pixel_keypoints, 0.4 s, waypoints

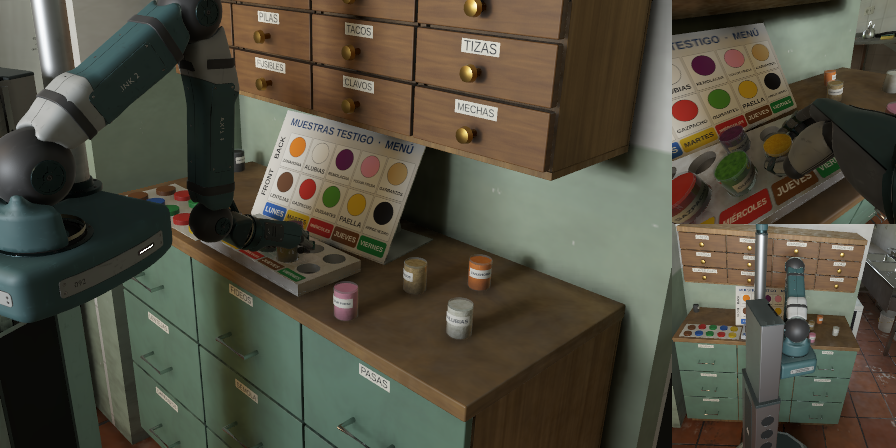R -100 41 1454, 3 30 96, 100 0 -3, 40, tips 17 20 124, 21 75 126, 4 75 125. Base. Camera 1500, 0 -92 -38

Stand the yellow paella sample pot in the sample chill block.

R444504500432530500468530500t499493500i500506500m500506500 B500500500
